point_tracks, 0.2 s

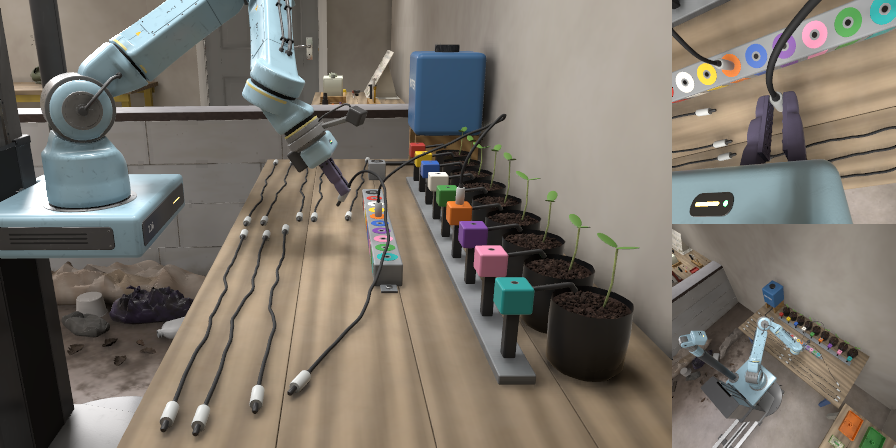R 9 -62 984, 56 80 20, -11 31 -94, 11. Base. Camera 359, -1 -95 -31
0: (298.9, 125.2, 0.960)
1: (341.7, 183.4, 0.998)
2: (339.7, 188.1, 0.969)
base: (0.000, 0.000, 0.000)

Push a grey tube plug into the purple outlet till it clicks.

0: (290.0, 138.5, 0.957)
1: (344.6, 186.8, 0.987)
2: (344.2, 190.0, 0.968)
